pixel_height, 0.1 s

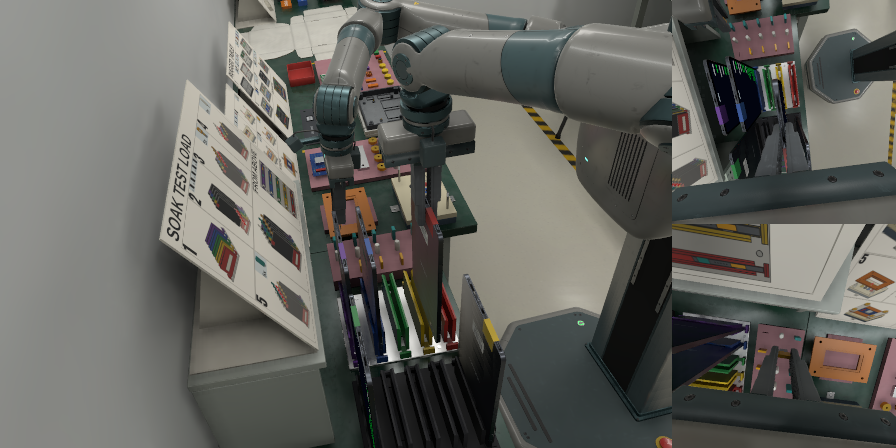R -75 741 886, -8 100 -1, -14 0 99, 20. L 82 562 652, 0 100 0, 99 0 14, 7. Camera 893, -7 65 75, 99 11 0

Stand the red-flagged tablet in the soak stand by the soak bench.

R338213153500500500481 L438193325500500500493
